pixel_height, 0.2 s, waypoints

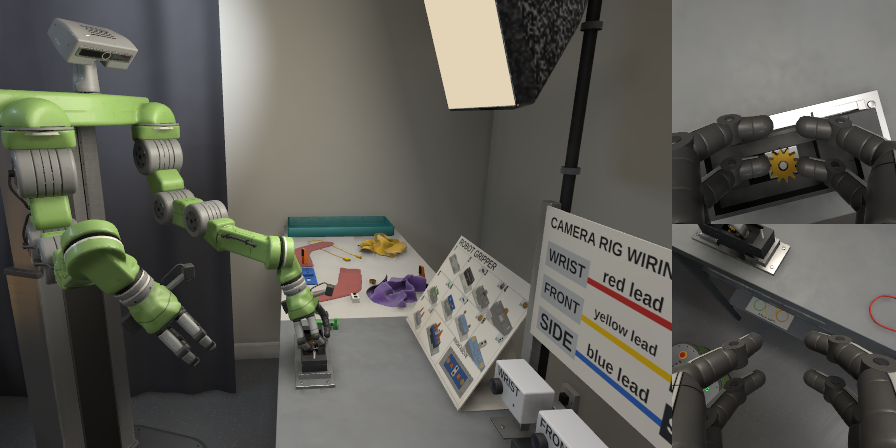R -247 414 721, 47 82 33, 57 0 -82, 34, tips 18 -25 147, 18 25 147, -18 25 147, -18 -25 147. L -29 555 986, 41 91 -5, -16 1 -99, 16, tips 18 16 131, 18 -16 130, -18 -18 131, -18 18 131. Base. Camera 604, 0 25 97, 100 -2 0

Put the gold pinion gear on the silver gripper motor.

R196344190500500500499t500500500i500500500m500500500r500500500 L320342048500500500502t500503500i500497500m500520487r500480488 B500500500
